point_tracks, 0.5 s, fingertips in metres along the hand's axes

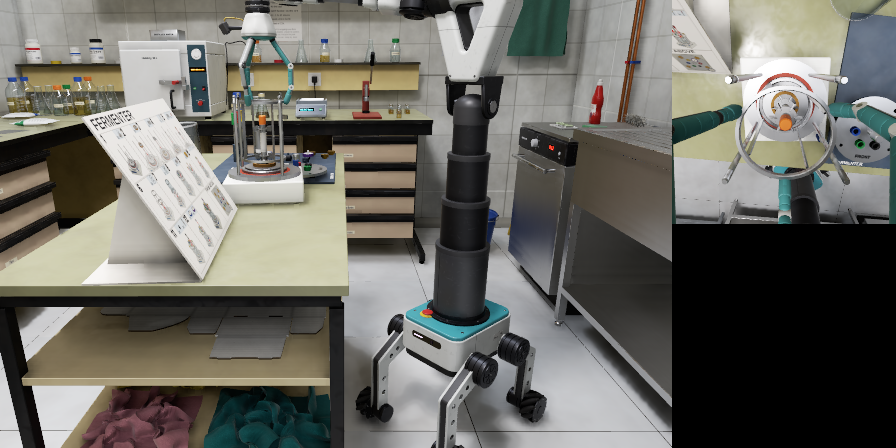R -188 -314 1272, 0 95 30, 42 -27 87, 107, tips 0 -58 199, 54 31 200, -51 31 200. Base. Camera 1157, 0 -95 -30
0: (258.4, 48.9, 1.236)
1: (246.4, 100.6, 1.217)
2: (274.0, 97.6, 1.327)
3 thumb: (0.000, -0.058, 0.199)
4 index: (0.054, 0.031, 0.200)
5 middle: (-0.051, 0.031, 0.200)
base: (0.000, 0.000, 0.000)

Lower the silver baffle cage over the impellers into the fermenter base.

0: (258.7, 57.1, 1.241)
1: (248.6, 108.8, 1.229)
2: (272.8, 105.0, 1.326)
3 thumb: (0.000, -0.042, 0.198)
4 index: (0.031, 0.018, 0.199)
5 middle: (-0.029, 0.018, 0.198)
